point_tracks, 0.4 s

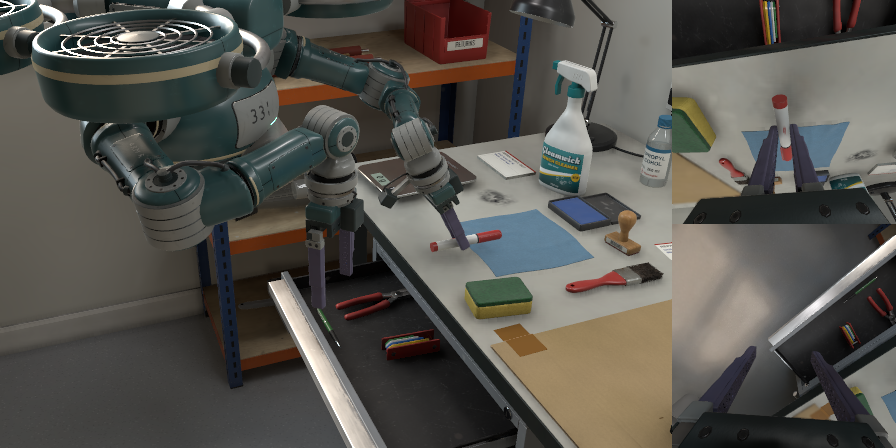R -4 83 1050, 1 87 49, 43 -45 79, 80. L 222 27 1329, 43 72 55, -30 -46 84, 16. Camera 895, -1 -87 -49
0: (330.6, 206.6, 0.992)
1: (316.2, 300.0, 1.011)
2: (346.4, 264.1, 1.090)
10: (435.1, 188.4, 1.264)
11: (454.6, 233.4, 1.345)
12: (463.3, 243.0, 1.314)

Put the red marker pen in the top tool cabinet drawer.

0: (330.4, 206.7, 0.992)
1: (315.9, 300.1, 1.011)
2: (346.2, 264.3, 1.089)
10: (397.6, 194.4, 1.221)
11: (426.1, 247.0, 1.283)
12: (426.3, 256.7, 1.255)
